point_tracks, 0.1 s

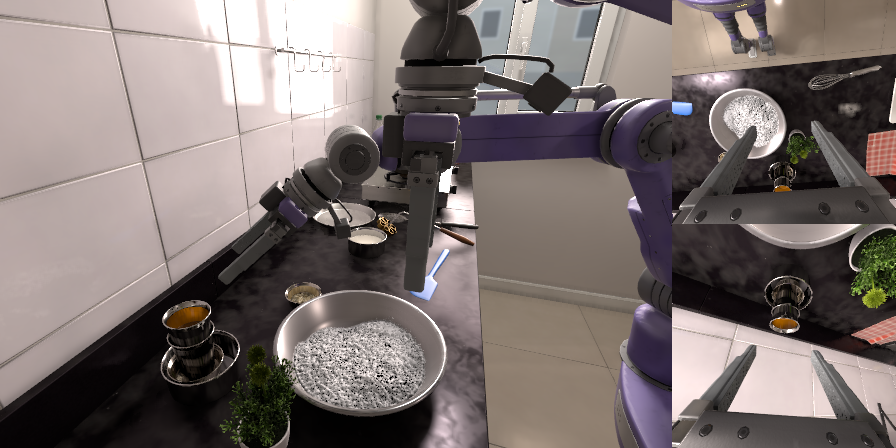R -155 54 533, -74 64 22, 7 40 -91, 80. L 85 30 348, 1 92 40, -32 38 -87, 80. Camera 499, -1 -92 -40
0: (289.6, 207.5, 0.506)
1: (240.0, 243.2, 0.578)
2: (227.0, 275.5, 0.487)
10: (432.0, 130.5, 0.300)
11: (413.0, 279.0, 0.305)
12: (424.5, 232.8, 0.391)

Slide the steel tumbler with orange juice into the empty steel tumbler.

0: (290.2, 206.3, 0.506)
1: (240.7, 242.4, 0.578)
2: (227.8, 274.5, 0.487)
10: (432.0, 130.4, 0.300)
11: (413.0, 279.1, 0.304)
12: (424.5, 232.9, 0.391)
